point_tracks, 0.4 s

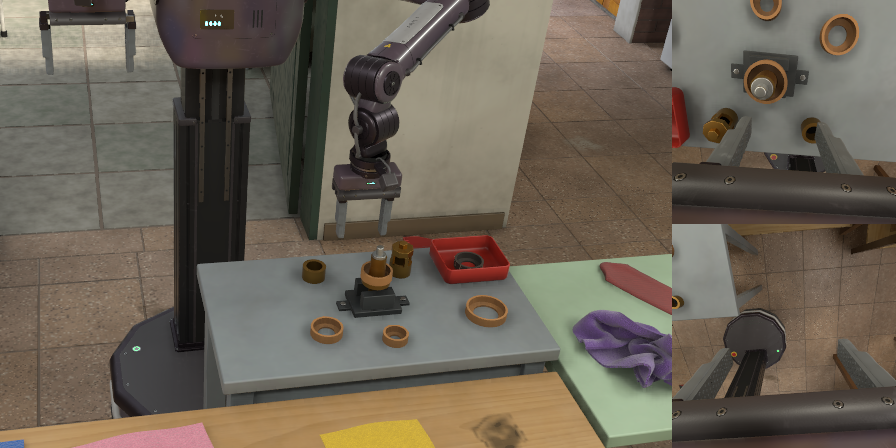R -383 -249 1556, -8 84 54, -96 7 -26, 110. L 45 8 1767, -8 84 53, -97 6 -25, 66. Base. Camera 1094, 8 -84 -53
0: (85.2, -11.2, 1.491)
1: (131.5, 62.0, 1.572)
2: (45.8, 64.4, 1.539)
10: (367.4, 168.2, 1.703)
11: (337.0, 228.9, 1.756)
12: (383.8, 225.8, 1.778)
base: (0.000, 0.000, 0.000)

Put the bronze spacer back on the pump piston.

0: (84.9, -10.7, 1.491)
1: (131.2, 62.4, 1.572)
2: (45.5, 64.9, 1.538)
10: (328.2, 180.9, 1.763)
11: (299.8, 239.2, 1.816)
12: (345.6, 236.1, 1.837)
